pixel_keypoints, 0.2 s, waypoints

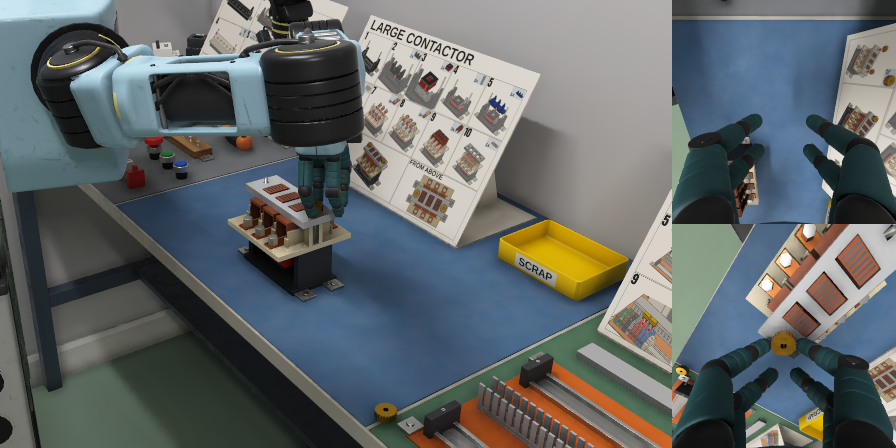R -12 -30 1214, 6 89 45, 19 -45 87, 25, tips 19 -21 131, 19 20 131, -19 14 131, -19 -14 131. L -77 -181 1453, -3 88 47, 81 -26 53, 45, tips 19 31 131, 19 -30 131, -19 -30 131, -19 30 131. Base. Camera 681, 3 -88 -47

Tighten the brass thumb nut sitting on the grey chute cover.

R483346498482474504493465486t500512496i500481493m500485493r500516493 L454233500468332499438343501t500500500i500500500m500500500r500500500 B500500500
